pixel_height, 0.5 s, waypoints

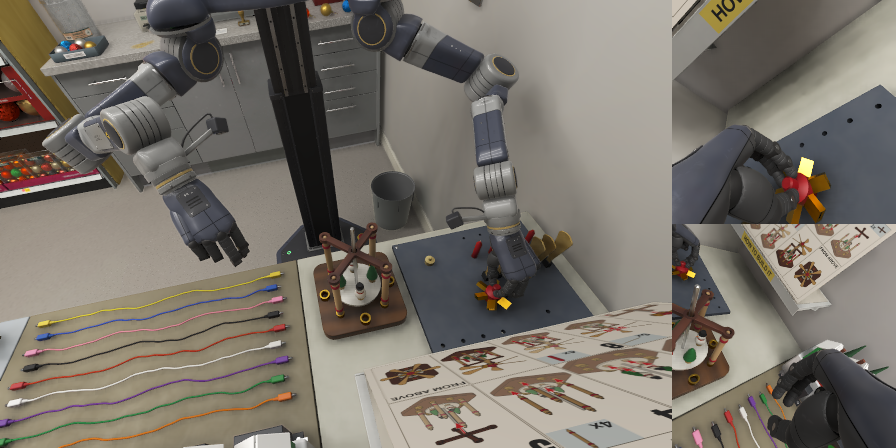R -222 440 335, 0 100 0, 66 0 -75, 17, tips 15 31 124, 24 63 126, 6 63 125, -10 40 66, -21 39 60. L 291 649 352, 0 100 -1, -34 1 94, 8, tips 15 -34 124, 24 -58 125, 7 -57 125, -9 -41 58, -21 -39 53. Base. Camera 708, -7 76 65, 100 9 0

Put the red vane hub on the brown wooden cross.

R232248268500500500499t500500500i500500500m500500500r500500500l500500500 L486279122500498500492t501491497i499506498m500505498r499497498l500498498 B500500500
